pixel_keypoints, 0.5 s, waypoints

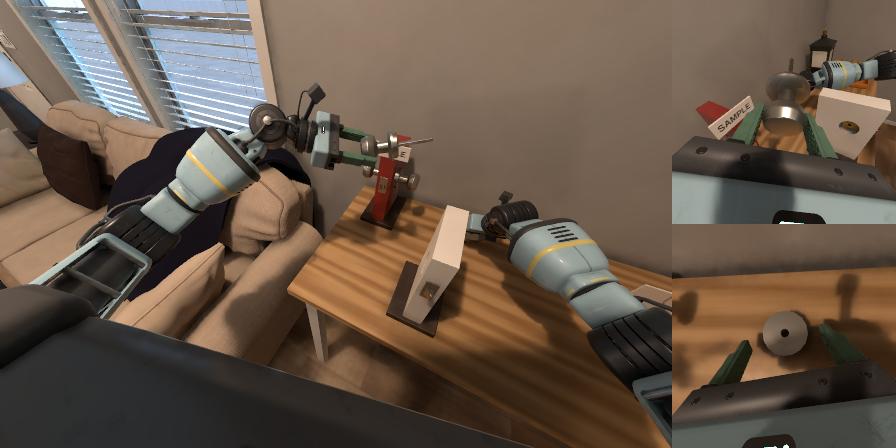R 450 27 732, 15 21 97, 96 19 -19, 95. L 72 -159 483, 97 13 23, -2 89 -45, 54. Base. Camera 576, 0 -70 -71

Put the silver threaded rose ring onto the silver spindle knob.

R651503535615508530651518531 L478371499533405504531372494 B500500500
